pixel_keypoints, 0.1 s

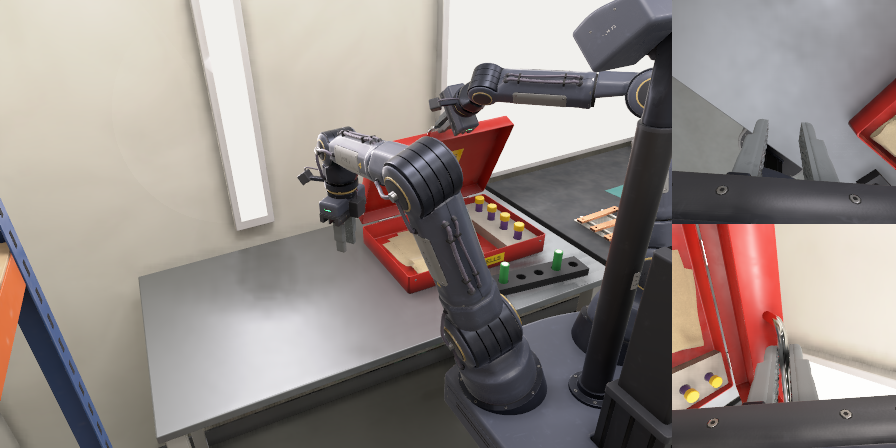R 270 -251 1326, -23 22 95, -30 -94 14, 9. L 22 39 1134, 8 86 50, 54 -46 71, 28. Base. Camera 826, -8 -86 -50

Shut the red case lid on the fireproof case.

R636339479616379479612368480 L505452500 B500500500
